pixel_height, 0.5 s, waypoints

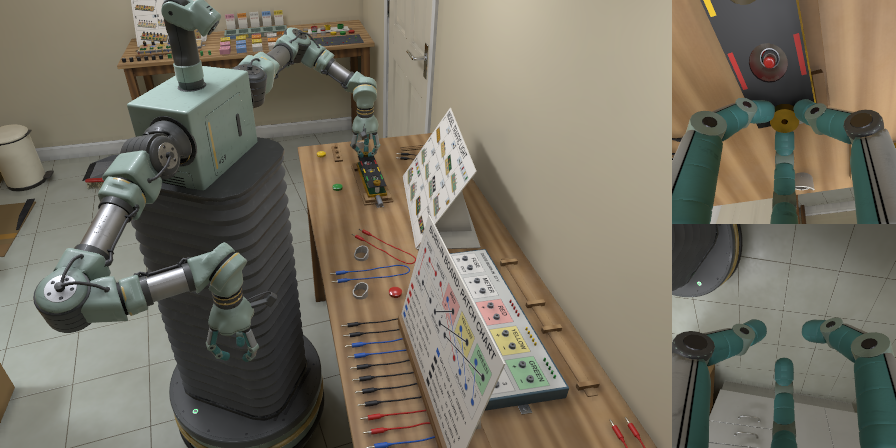R -254 908 801, -2 100 -1, -9 -2 -100, 35, tips 0 -25 147, 22 13 147, -22 13 147. L 70 944 1752, 1 100 0, -92 1 -40, 19, tips 0 18 147, 15 -9 146, -15 -8 147. Base. Camera 1016, -2 58 81, 100 4 0

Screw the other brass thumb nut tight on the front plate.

R237349107500500500499i500500500m500500500 L365151073500508500485t500497499i498502499m503502499 B500500500
